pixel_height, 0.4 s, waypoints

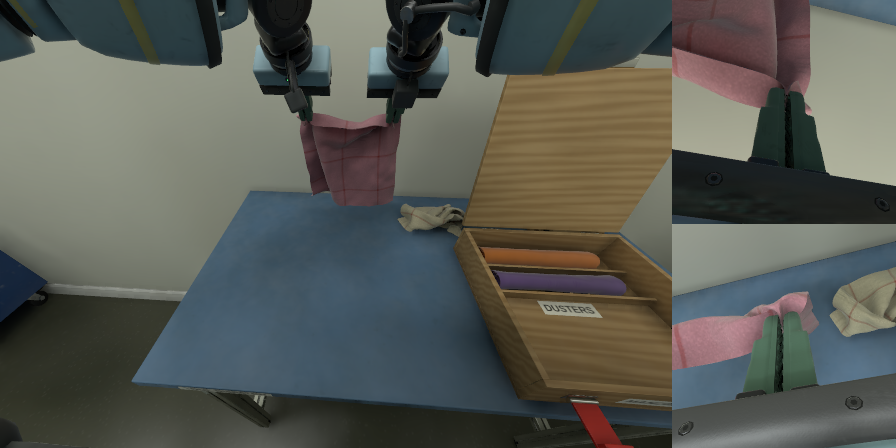R 111 133 464, 6 78 62, 100 -2 -8, 2. L -60 133 477, 5 79 61, -100 0 8, 2. Base. Head 5 42. Camera 449, 0 67 74, 100 0 0

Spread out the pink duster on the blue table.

R391118307493504503499 L305115307493496498499 E500500
